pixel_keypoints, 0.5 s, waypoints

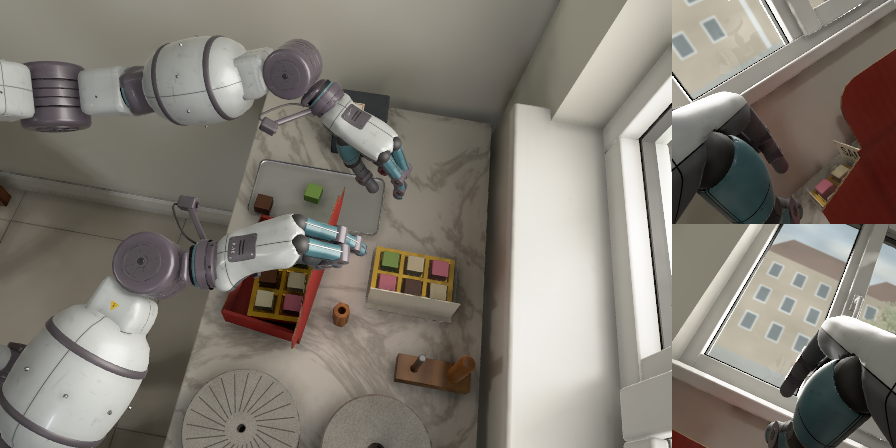R 10 42 753, 83 19 53, 56 -31 -76, 18, tips 21 31 153, 23 85 155, 9 55 93. L 85 -64 954, 33 66 68, -79 -20 58, 18, tips 21 -31 153, 23 -84 155, 8 -54 93. Base. Camera 1792, 5 -46 -89

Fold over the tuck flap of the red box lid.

R429521504498549505516536501t500500500i500500500m500500500 L526365502539442501554446504t500500500i500500500m500500500
